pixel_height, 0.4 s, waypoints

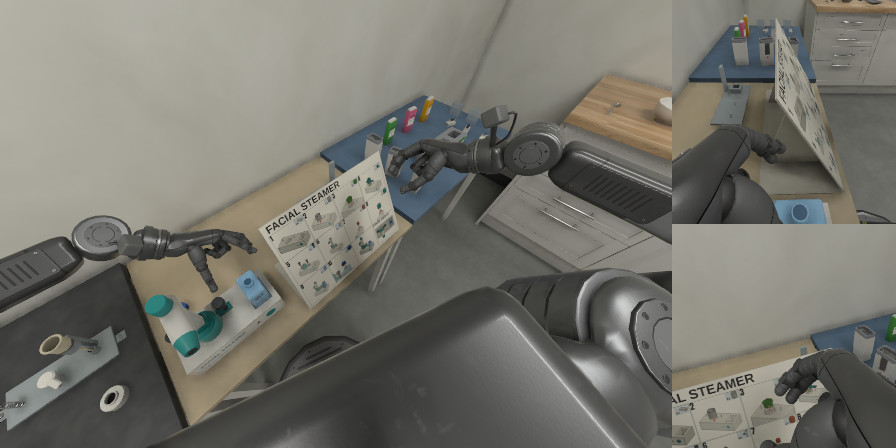R 142 344 370, -69 71 -16, -22 0 97, 44, tips 15 17 125, 24 76 126, 7 76 125, -10 40 66, -21 39 59. L -236 478 220, 49 80 -33, -53 -2 -85, 96, tips 15 12 123, 23 -103 125, 6 -100 126, -10 -40 66, -21 -39 60. Base. Head -23 54. Camera 690, 0 81 58, 100 0 0

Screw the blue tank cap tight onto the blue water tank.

R399177345500500500501t501500500i501500500m499501500r500500500l500500500 L222263230499488503493t500492501i501508500m500503499r500500499l500500500 B500500500 E500500
